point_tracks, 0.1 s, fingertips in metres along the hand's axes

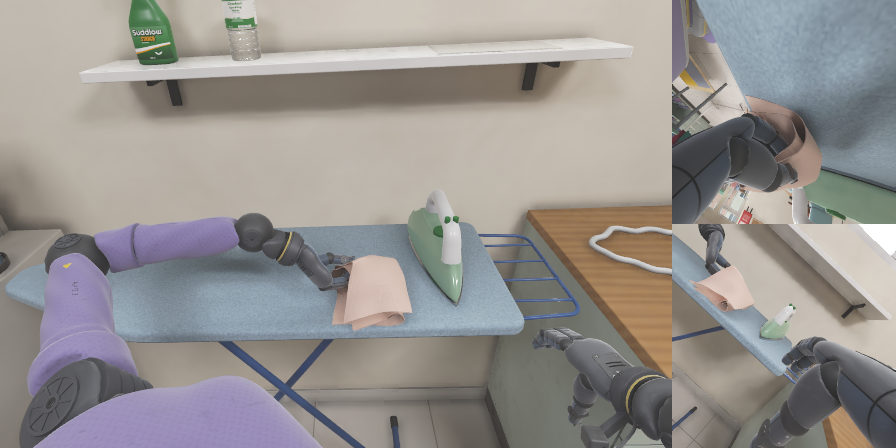R 320 220 560, 1 60 80, -8 -80 59, 83, tips 17 -11 104, 26 92 106, 7 92 106. L 27 82 777, 87 -17 46, -29 -94 20, 0, tips 16 -32 107, 26 -47 108, 7 -48 108. Camera 1420, -5 -86 -51
0: (604.4, 348.5, 0.463)
1: (574.9, 416.0, 0.529)
2: (544.4, 341.7, 0.590)
3 thumb: (0.017, -0.011, 0.104)
4 index: (0.026, 0.092, 0.106)
5 middle: (0.007, 0.092, 0.106)
10: (293.2, 278.5, 0.722)
11: (347.3, 259.4, 0.779)
12: (350.3, 269.1, 0.775)
13 thumb: (0.016, -0.032, 0.107)
14 index: (0.026, -0.047, 0.108)
15 middle: (0.007, -0.048, 0.108)

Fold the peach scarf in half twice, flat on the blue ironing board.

0: (604.7, 348.6, 0.463)
1: (575.1, 416.1, 0.529)
2: (544.5, 341.8, 0.590)
4 index: (0.026, 0.093, 0.106)
10: (293.2, 278.8, 0.722)
11: (347.4, 259.8, 0.779)
12: (350.3, 269.4, 0.775)
13 thumb: (0.022, -0.071, 0.083)
14 index: (0.026, -0.020, 0.090)
15 middle: (0.007, -0.030, 0.099)
